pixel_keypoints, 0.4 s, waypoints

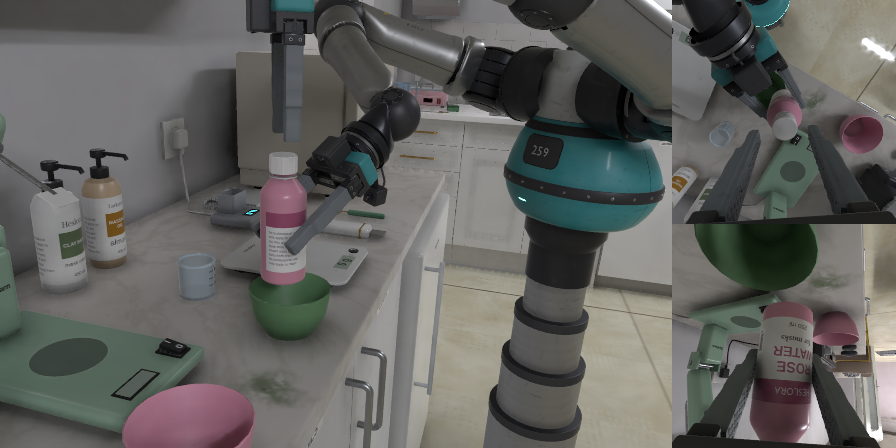R -66 13 651, -63 69 -35, 67 26 -69, 52. L -56 -109 615, -4 95 31, 29 31 -91, 52. Camera 1272, 3 -95 -32

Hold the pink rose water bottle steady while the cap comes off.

R506416500427504495459526505 L449213509455390509442373508
